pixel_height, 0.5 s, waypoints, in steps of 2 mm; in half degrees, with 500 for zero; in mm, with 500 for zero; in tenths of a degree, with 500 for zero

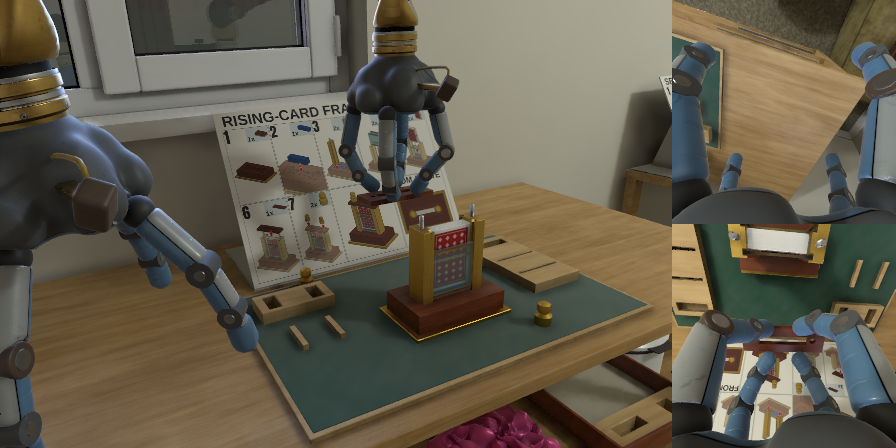R 76 206 710, -1 100 1, -96 -1 27, 44, tips 0 -32 177, 32 -3 177, -3 32 177, -32 3 177. L -193 221 342, 8 99 6, -5 7 -100, 195, tips 0 110 179, 110 0 179, 0 -110 179, -110 0 179. Base. Camera 1127, -2 35 94, 100 5 0

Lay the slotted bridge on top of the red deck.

R444182472499507500485t500503499i494504498m503494498r506497498 L108341453500500500500
